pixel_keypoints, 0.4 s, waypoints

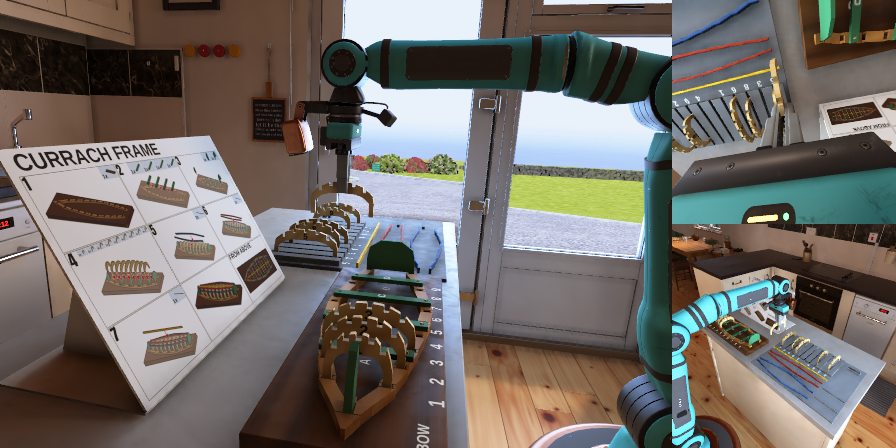R 14 -74 887, -3 97 23, -21 22 -95, 5. Camera 309, 3 -97 -23

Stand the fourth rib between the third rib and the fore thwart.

R521349304519461309518463311
